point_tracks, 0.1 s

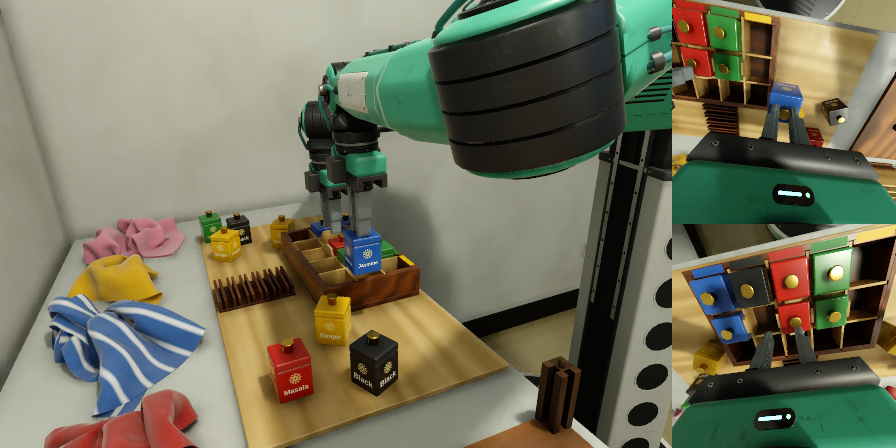R -9 0 886, 6 93 36, 36 32 -88, 32. L 39 2 688, 6 93 36, 32 32 -89, 15. Base. Camera 1187, -6 -93 -35
0: (327.1, 165.3, 0.843)
1: (326.4, 219.2, 0.909)
2: (335.4, 227.3, 0.863)
10: (355.9, 149.0, 0.645)
11: (363.6, 228.1, 0.672)
12: (355.4, 221.0, 0.703)
base: (0.000, 0.000, 0.000)

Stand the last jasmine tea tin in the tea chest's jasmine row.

0: (306.6, 162.4, 0.873)
1: (307.3, 214.8, 0.938)
2: (315.4, 222.3, 0.893)
10: (339.1, 143.5, 0.693)
11: (344.9, 216.2, 0.727)
12: (340.8, 212.6, 0.745)
